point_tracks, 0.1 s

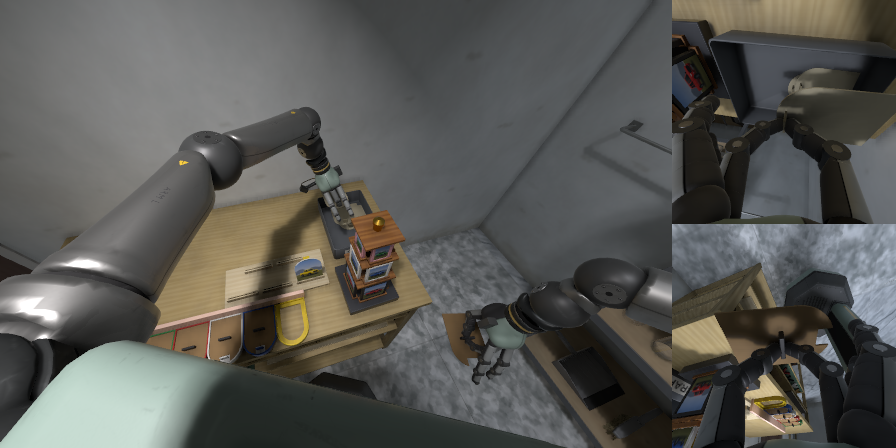R 337 288 566, -24 63 74, 4 76 -64, 0, tips 0 -11 143, 23 78 145, 0 6 146, -23 87 142. L 10 -81 813, 36 64 68, -24 -64 73, 0, tips 0 9 144, 23 -78 144, 0 -6 146, -23 -89 140. Base. Head 11 50. Camera 741, 0 -64 -77
0: (506.2, 322.3, 0.478)
1: (466.6, 332.6, 0.573)
2: (469.9, 341.2, 0.560)
3: (0.000, -0.011, 0.143)
4: (0.023, 0.078, 0.145)
5: (0.000, 0.006, 0.146)
6: (-0.023, 0.087, 0.142)
10: (324.7, 174.9, 0.731)
11: (337.0, 199.2, 0.820)
12: (338.4, 202.4, 0.806)
13: (0.000, 0.009, 0.144)
14: (0.023, -0.078, 0.144)
15: (0.000, -0.006, 0.146)
16: (-0.023, -0.089, 0.140)
base: (0.000, 0.000, 0.000)
head: (0.196, 0.872)

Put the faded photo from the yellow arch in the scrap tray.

0: (505.8, 322.1, 0.478)
1: (466.4, 332.4, 0.573)
2: (469.7, 341.1, 0.560)
3: (0.000, 0.001, 0.137)
5: (0.000, -0.015, 0.134)
6: (-0.023, 0.088, 0.140)
10: (324.6, 174.8, 0.732)
11: (336.9, 199.1, 0.821)
12: (338.2, 202.2, 0.806)
13: (0.000, -0.010, 0.134)
15: (0.000, 0.023, 0.127)
16: (-0.023, -0.088, 0.140)
base: (0.019, -0.023, -0.031)
